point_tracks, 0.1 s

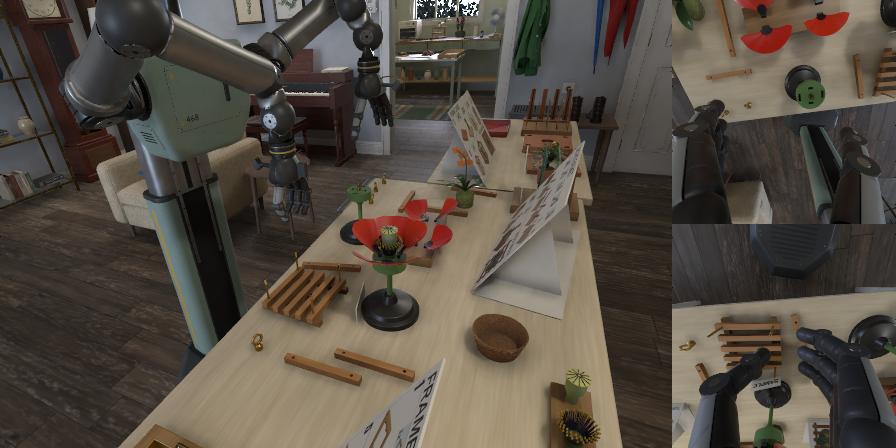R -111 -30 963, 7 88 48, 43 -46 78, 30, tips 0 -25 145, 23 23 146, 0 23 146, -23 23 147. L 97 -274 1100, 7 87 48, -62 42 -67, 126, tips 0 76 145, 23 -74 147, 0 -74 147, -23 -74 147. Base. Camera 607, -7 -88 -48
0: (283.8, 165.1, 0.905)
1: (284.8, 215.5, 0.943)
2: (295.3, 206.7, 0.982)
3: (0.000, -0.025, 0.145)
4: (0.023, 0.023, 0.146)
5: (0.000, 0.023, 0.146)
6: (-0.023, 0.023, 0.147)
10: (368.1, 81.5, 1.042)
11: (354.3, 132.9, 1.051)
12: (383.1, 119.8, 1.148)
13: (0.000, 0.076, 0.145)
14: (0.023, -0.074, 0.147)
15: (0.000, -0.074, 0.147)
16: (-0.023, -0.074, 0.147)
base: (0.000, 0.000, 0.000)

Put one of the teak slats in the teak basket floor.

0: (283.7, 164.7, 0.906)
1: (284.8, 215.1, 0.944)
2: (295.2, 206.4, 0.983)
3: (0.000, -0.024, 0.145)
10: (368.0, 81.4, 1.043)
11: (354.2, 132.7, 1.052)
12: (383.0, 119.7, 1.150)
base: (0.035, -0.034, 0.007)
